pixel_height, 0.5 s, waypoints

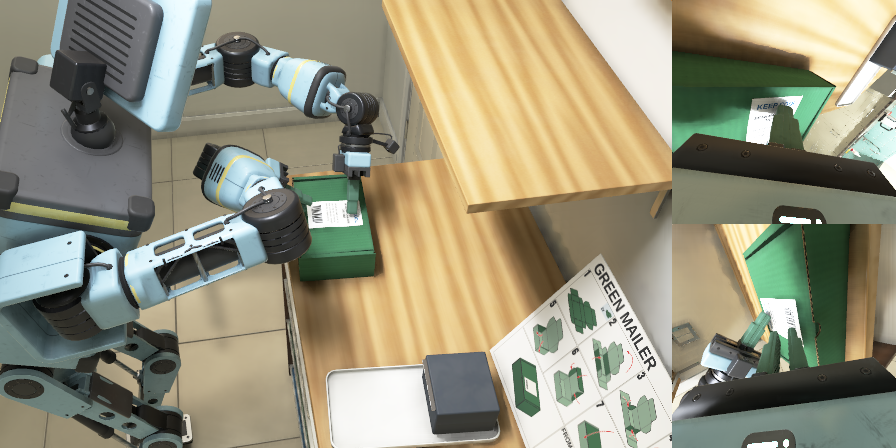R -55 1076 1055, 81 58 8, -58 81 -5, 12. L 47 1097 1062, -4 80 -59, 15 -58 -80, 0. Base. Camera 1188, 1 73 68, 100 -1 0

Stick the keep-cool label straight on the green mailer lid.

R299211142500497524522 L335204104501500501500 B500500500
